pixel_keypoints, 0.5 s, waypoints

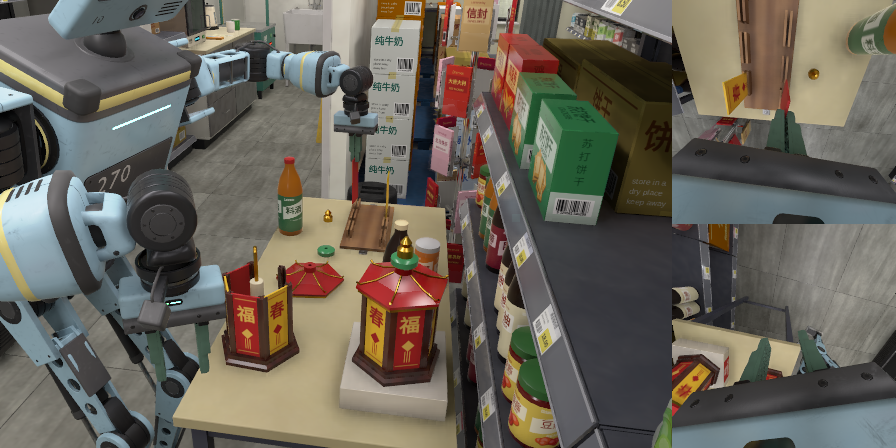R -187 171 681, -2 90 44, -95 12 -28, 39. L 54 -185 1542, 0 90 44, -96 -13 26, 2. Base. Camera 701, 2 -90 -44

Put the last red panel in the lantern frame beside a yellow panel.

R336584500 L508335406506403411509405408 B500500500
